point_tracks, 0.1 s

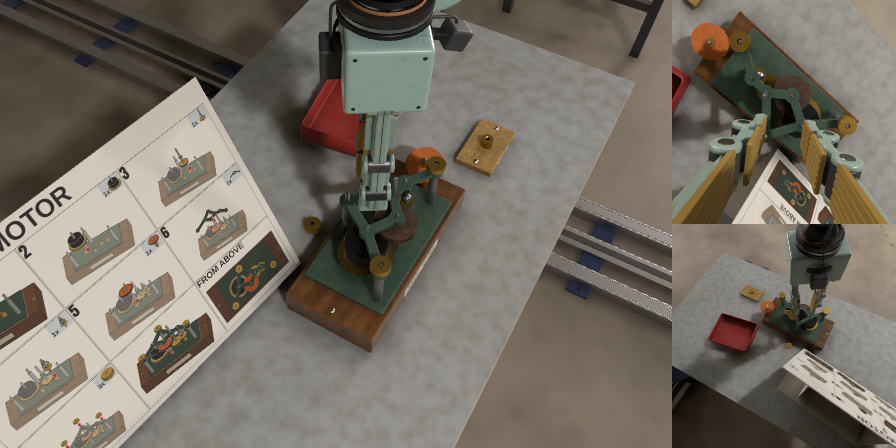R 43 -56 835, -1 59 81, 5 81 -59, 42. Camera 834, 0 -58 -81
0: (376.5, 103.3, 0.739)
1: (368.8, 156.9, 0.854)
2: (372.9, 196.8, 0.817)

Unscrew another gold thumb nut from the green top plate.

0: (390.6, 92.2, 0.742)
1: (386.0, 146.2, 0.858)
2: (382.1, 185.6, 0.822)
